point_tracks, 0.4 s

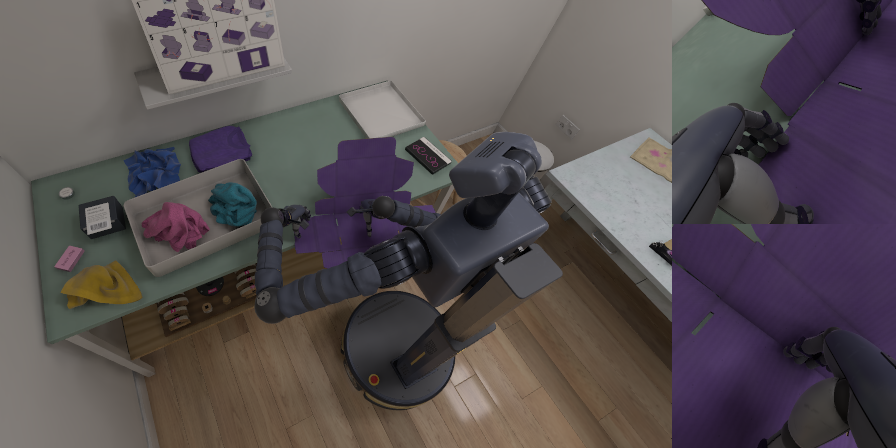R 113 -9 1397, -3 63 77, -19 -76 62, 96, tips 15 -12 123, 21 104 125, 4 105 125, -13 107 122, -28 104 102. L -125 9 1379, 16 55 82, -33 81 -48, 66, tips 15 -7 124, 21 -87 126, 4 -87 125, -12 -88 122, -28 -90 109. Base. Camera 2001, 6 -53 -85
0: (368.0, 199.2, 1.304)
1: (368.4, 232.6, 1.361)
2: (361.2, 209.4, 1.433)
3: (0.015, -0.012, 0.123)
4: (0.021, 0.104, 0.125)
5: (0.004, 0.105, 0.125)
6: (-0.013, 0.107, 0.122)
7: (-0.028, 0.104, 0.102)
10: (293.8, 206.6, 1.281)
11: (297.5, 234.8, 1.358)
12: (306.1, 216.2, 1.400)
13: (0.015, -0.007, 0.124)
14: (0.021, -0.087, 0.126)
15: (0.004, -0.087, 0.125)
16: (-0.012, -0.088, 0.122)
17: (-0.028, -0.090, 0.109)
base: (0.000, 0.000, 0.000)

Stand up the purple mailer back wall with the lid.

0: (365.7, 192.8, 1.319)
1: (368.3, 225.8, 1.377)
2: (358.0, 203.9, 1.446)
4: (0.021, 0.105, 0.125)
5: (0.004, 0.107, 0.125)
10: (293.8, 208.4, 1.286)
11: (297.5, 236.8, 1.363)
12: (306.4, 217.3, 1.406)
13: (0.016, -0.003, 0.124)
15: (0.004, -0.088, 0.126)
